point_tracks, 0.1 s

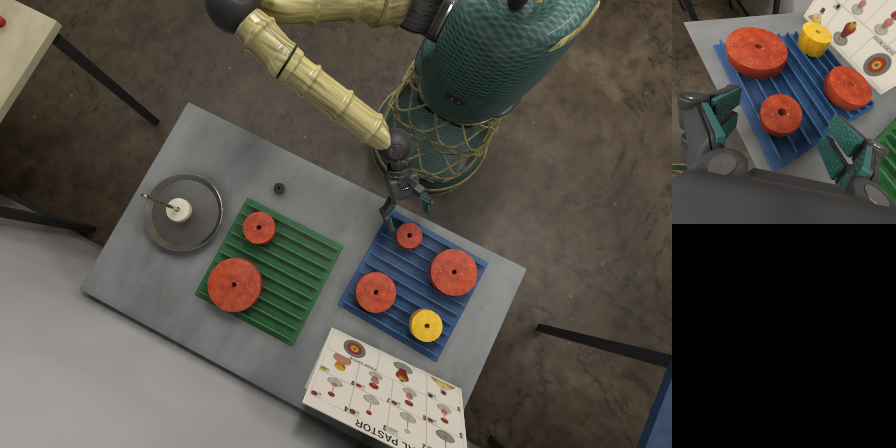R 206 -13 1122, 25 80 55, -94 33 -4, 105. Base. Camera 1229, -1 -13 -99
0: (401.0, 182.2, 1.057)
1: (428.5, 211.2, 1.125)
2: (387.2, 225.6, 1.120)
base: (0.000, 0.000, 0.000)

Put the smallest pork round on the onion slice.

0: (401.3, 190.3, 1.077)
1: (428.5, 218.0, 1.145)
2: (388.1, 232.6, 1.140)
